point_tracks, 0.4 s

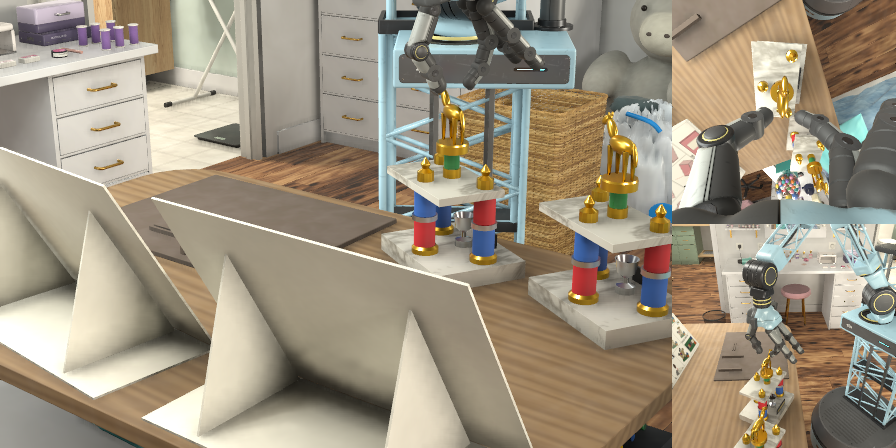R 176 -219 1666, 6 94 34, 92 -18 34, 29, tips 0 -27 176, 30 123 159, 0 25 178, -30 123 159. Camera 659, -2 -94 -34
0: (451.5, -5.6, 1.625)
1: (438.6, 78.0, 1.658)
2: (467.7, 73.6, 1.674)
3: (0.000, -0.027, 0.176)
4: (0.030, 0.123, 0.159)
5: (0.000, 0.025, 0.178)
6: (-0.030, 0.123, 0.159)

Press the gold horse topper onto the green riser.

0: (452.7, -37.9, 1.654)
1: (440.1, 44.8, 1.687)
2: (468.6, 40.8, 1.703)
4: (0.030, 0.126, 0.156)
6: (-0.030, 0.125, 0.156)
